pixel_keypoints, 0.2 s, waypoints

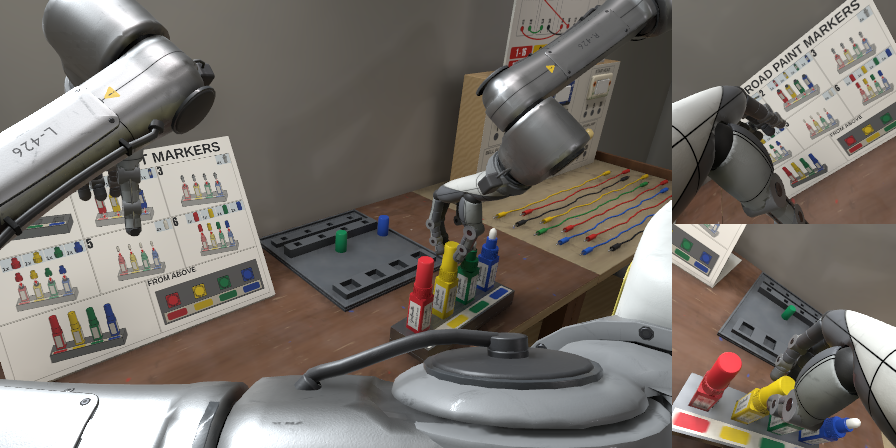R 180 40 785, -4 89 45, -54 -40 74, 15, tips 16 35 134, 26 65 134, 6 68 135, -11 47 60. L -258 -23 609, -3 90 44, 61 36 -70, 104, tips 9 10 133, 25 -112 135, 7 -113 135, -11 -113 131. Base. Camera 530, 3 -90 -44

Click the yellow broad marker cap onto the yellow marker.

R624433503618544509608535496t500500499i500499500m500499500r500500500 L271322500 B500500500
